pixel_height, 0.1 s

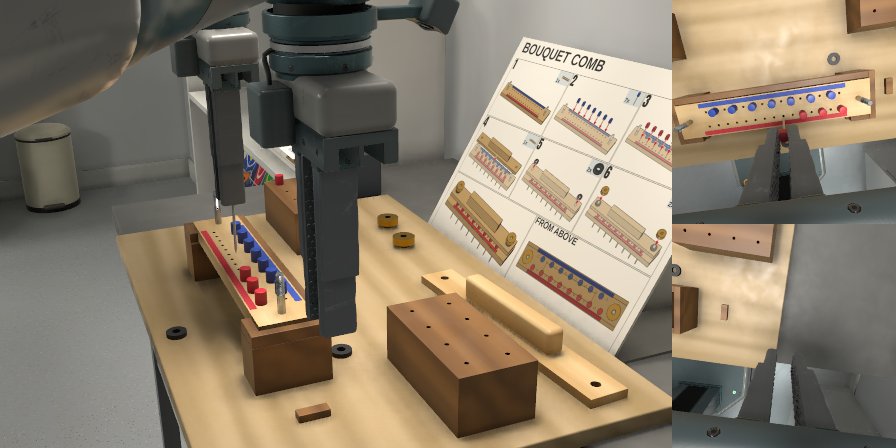R -12 257 522, 0 100 0, 35 0 -94, 18. L -118 267 823, 0 100 0, 35 0 -94, 11. Camera 441, -1 35 94, 100 3 0

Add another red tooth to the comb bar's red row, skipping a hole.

R329307184 L232212148500500500489
